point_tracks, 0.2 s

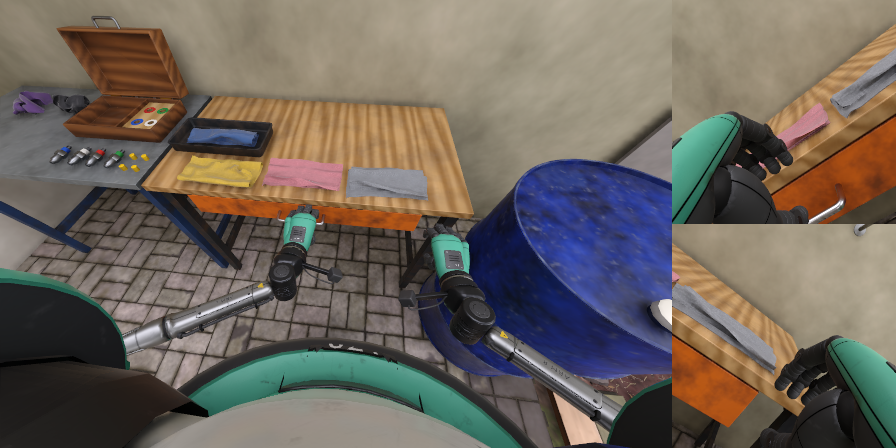R 234 56 571, 7 -1 100, 8 -100 -1, 37, tips 15 21 124, 21 73 125, 4 73 125, -13 73 122, -28 76 109. L -65 5 639, 8 -5 100, -10 99 6, 40, tips 15 -20 124, 21 -74 125, 4 -74 125, -13 -74 121, -28 -76 109. Base. Head 7 53. Camera 1364, -1 -56 -83
0: (447.0, 251.5, 0.451)
1: (426.0, 256.2, 0.571)
2: (427.8, 233.9, 0.570)
3: (0.015, 0.021, 0.124)
4: (0.021, 0.073, 0.125)
5: (0.004, 0.073, 0.125)
6: (-0.013, 0.073, 0.122)
7: (-0.028, 0.076, 0.109)
10: (302.8, 227.8, 0.520)
11: (311.4, 235.2, 0.641)
12: (313.3, 214.5, 0.638)
13: (0.015, -0.020, 0.124)
14: (0.021, -0.074, 0.125)
15: (0.004, -0.074, 0.125)
16: (-0.013, -0.074, 0.121)
17: (-0.028, -0.076, 0.109)
base: (0.000, 0.000, 0.000)
head: (0.120, 0.921)

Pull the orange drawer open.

0: (447.0, 251.4, 0.451)
1: (426.0, 256.2, 0.571)
2: (427.9, 233.8, 0.570)
7: (-0.028, 0.075, 0.109)
10: (296.0, 227.1, 0.541)
11: (305.9, 233.9, 0.663)
12: (307.5, 213.9, 0.659)
13: (0.015, -0.019, 0.124)
16: (-0.013, -0.075, 0.121)
